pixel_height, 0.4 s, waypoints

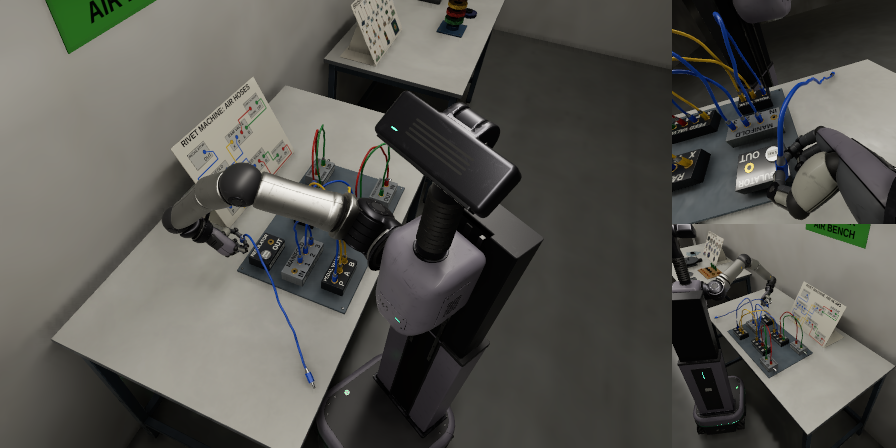R -213 1005 805, 49 57 66, 55 39 -74, 3, tips 13 27 90, 15 48 92, 5 38 52, -8 37 46. Base. Camera 1118, 3 76 65, 100 -4 0

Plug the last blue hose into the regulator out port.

R257234107472489465497t502512493i503486491m500501499r500499500 B500500500
